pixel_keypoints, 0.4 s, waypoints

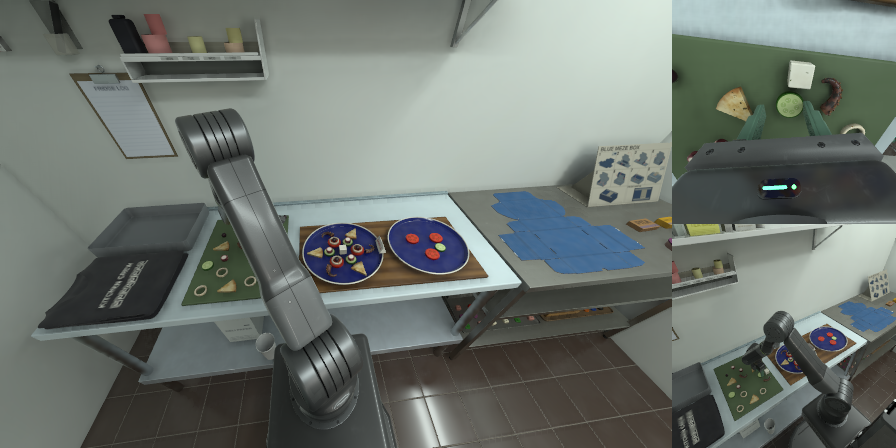R -282 104 897, 0 74 67, 30 64 -71, 54. Base. Head -7 42. Camera 718, 0 -74 -67

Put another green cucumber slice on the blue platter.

R423505501 B500500500 E501500
